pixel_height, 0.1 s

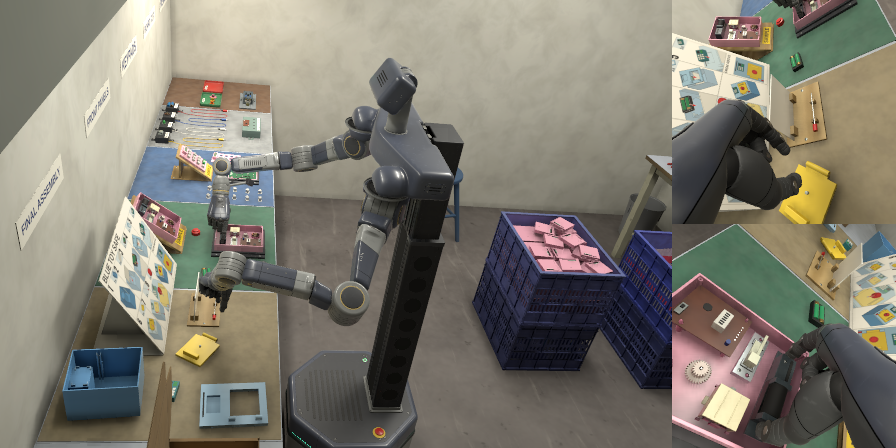R -256 1213 1780, 0 100 -1, 11 -1 -99, 50, tips 15 3 125, 15 92 126, 7 44 63, -10 42 56, -22 42 51. L -183 1093 1261, -1 100 0, 44 0 -90, 11, tips 15 -28 124, 15 -66 125, 7 -43 74, -10 -40 66, -21 -39 60. Base. Camera 1255, 7 53 84, 99 -13 0

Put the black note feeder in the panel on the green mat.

R222232042500500500501t500498500i500502500m500499500r500500500l500500500 L219302162500500500499t501500500i500500500m500500500l500500500 B500500500
